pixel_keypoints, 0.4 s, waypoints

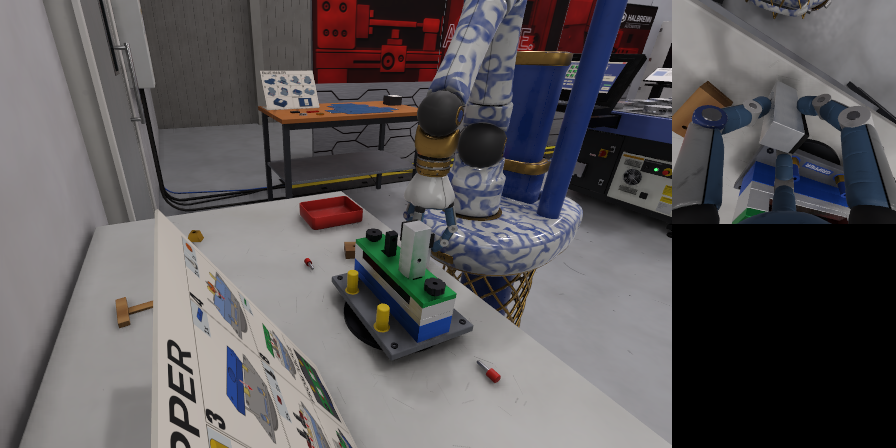R 173 40 706, -1 90 43, 41 40 -82, 30, tips 0 -23 146, 20 12 146, -19 11 147. Base. Camera 394, 2 -90 -44

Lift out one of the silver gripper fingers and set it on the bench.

R592445503580524493591536510t500505498i492496496m509497497 B500500500
